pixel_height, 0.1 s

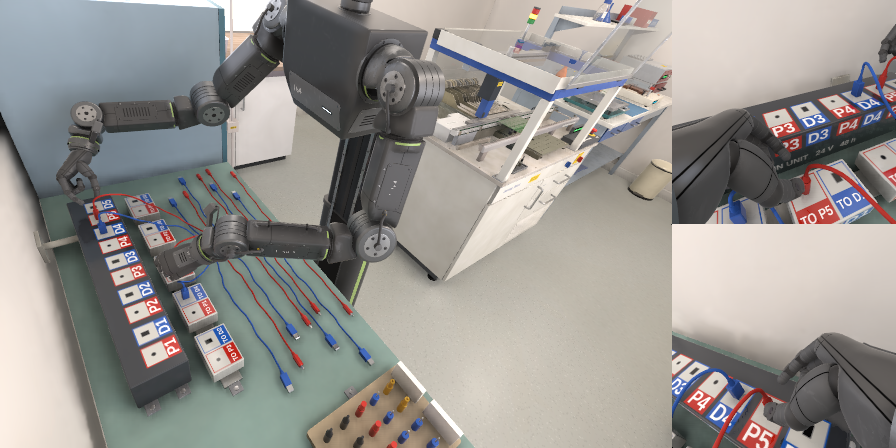R -496 603 684, 58 70 -42, -68 12 -72, 13, tips 12 22 105, 13 57 105, 5 37 60, -8 34 53, -19 34 48. L -261 643 551, -34 81 48, 80 -1 60, 12, tips 12 -22 104, 13 -57 105, 5 -36 62, -9 -34 55, -18 -33 50. Base. Camera 743, 12 64 76, 98 -18 0

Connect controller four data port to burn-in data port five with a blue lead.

R083184162507503514499t500500500i500500500m500500502r500500501l500500500 L176258137480507505501t500500500i500500500m500500500r500501501l500500500
